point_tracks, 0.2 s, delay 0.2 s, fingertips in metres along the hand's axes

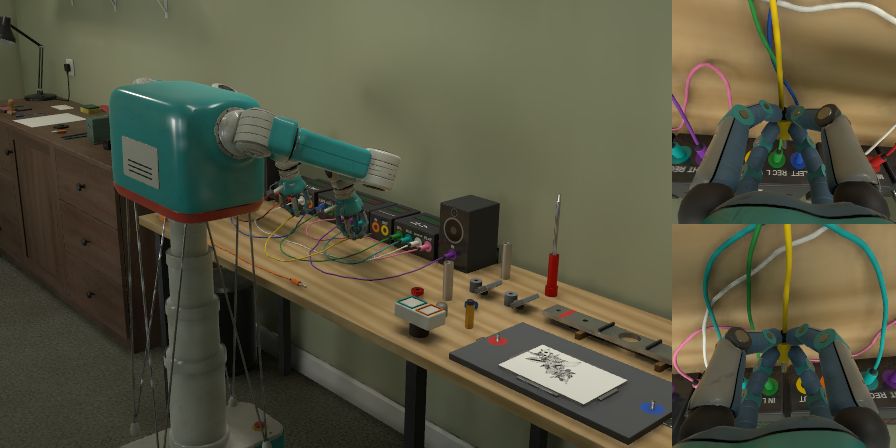R 54 31 2481, 21 89 41, 24 -45 86, 12, tips 0 -11 122, 11 0 122, 0 14 124, -14 0 124. L -120 -37 2669, 15 86 48, -99 17 2, 11, tips 0 10 122, 11 0 122, 0 -14 124, -15 0 123. Base. Camera 1611, 0 -95 -31
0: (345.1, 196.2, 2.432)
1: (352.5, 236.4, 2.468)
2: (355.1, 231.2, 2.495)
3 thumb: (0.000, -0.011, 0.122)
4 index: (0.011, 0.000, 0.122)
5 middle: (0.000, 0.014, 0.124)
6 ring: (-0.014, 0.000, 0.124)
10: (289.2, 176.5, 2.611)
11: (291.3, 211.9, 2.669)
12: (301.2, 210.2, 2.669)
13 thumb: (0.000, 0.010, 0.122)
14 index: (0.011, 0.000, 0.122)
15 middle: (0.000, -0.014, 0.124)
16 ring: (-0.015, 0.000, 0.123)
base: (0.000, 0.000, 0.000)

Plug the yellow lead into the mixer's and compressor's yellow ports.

0: (353.8, 197.7, 2.471)
1: (361.0, 235.9, 2.515)
2: (361.4, 232.5, 2.533)
3 thumb: (-0.001, -0.003, 0.118)
4 index: (-0.002, 0.002, 0.115)
5 middle: (-0.002, -0.004, 0.113)
6 ring: (0.005, 0.002, 0.113)
10: (306.7, 181.6, 2.630)
11: (311.3, 216.5, 2.686)
12: (317.6, 215.6, 2.683)
13 thumb: (0.000, -0.004, 0.114)
14 index: (-0.007, 0.000, 0.111)
15 middle: (0.000, 0.009, 0.110)
16 ring: (0.007, 0.000, 0.110)
